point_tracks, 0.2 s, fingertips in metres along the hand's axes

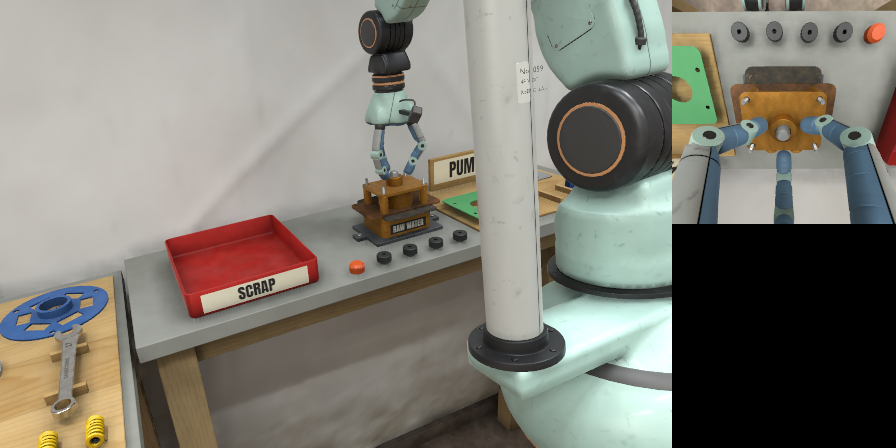R 111 -108 985, 10 93 37, -99 5 14, 42, tips 0 -29 146, 25 15 147, -25 14 146. Base. Camera 408, -9 -92 -38
0: (388.7, 105.2, 0.941)
1: (408.2, 166.5, 0.981)
2: (376.3, 168.5, 0.989)
3 thumb: (0.000, -0.029, 0.146)
4 index: (0.025, 0.015, 0.147)
5 middle: (-0.025, 0.014, 0.146)
base: (0.000, 0.000, 0.000)

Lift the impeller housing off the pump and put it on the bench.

0: (389.9, 112.8, 0.945)
1: (409.1, 173.5, 0.985)
2: (377.3, 175.4, 0.994)
3 thumb: (0.000, -0.028, 0.146)
4 index: (0.025, 0.014, 0.147)
